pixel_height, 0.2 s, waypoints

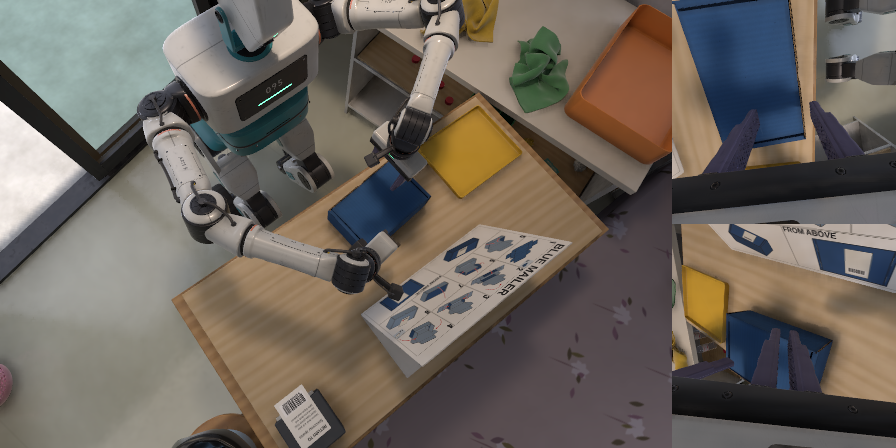R 168 967 251, 41 82 41, -61 58 -55, 12. L 168 967 442, -6 100 7, -66 -9 74, 70. Base. Camera 1113, 4 95 30, 100 -5 0

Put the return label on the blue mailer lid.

R386246146 L383173146 B482500486
